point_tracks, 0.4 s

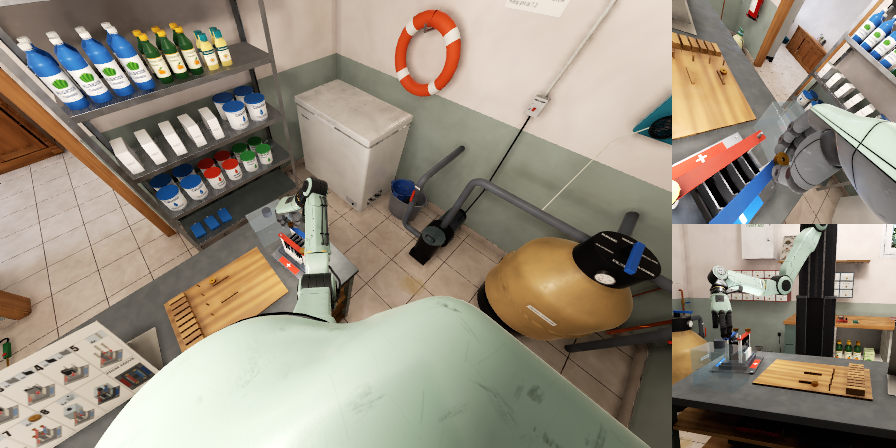R -192 -1 955, 0 58 81, -95 -25 18, 15, tips 19 38 148, 30 72 149, 8 72 149, -13 48 76. Base. Camera 940, 0 -58 -82
0: (284.8, 204.6, 0.858)
1: (293.8, 223.9, 0.952)
2: (286.3, 221.8, 0.958)
3: (0.019, 0.038, 0.148)
4: (0.030, 0.072, 0.149)
5: (0.008, 0.072, 0.149)
6: (-0.013, 0.048, 0.076)
base: (0.000, 0.000, 0.000)

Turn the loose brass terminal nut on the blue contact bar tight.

0: (284.3, 204.7, 0.856)
1: (290.9, 224.3, 0.949)
2: (288.4, 221.3, 0.958)
3: (0.022, 0.065, 0.138)
4: (0.029, 0.060, 0.145)
5: (0.007, 0.059, 0.143)
6: (-0.013, 0.049, 0.071)
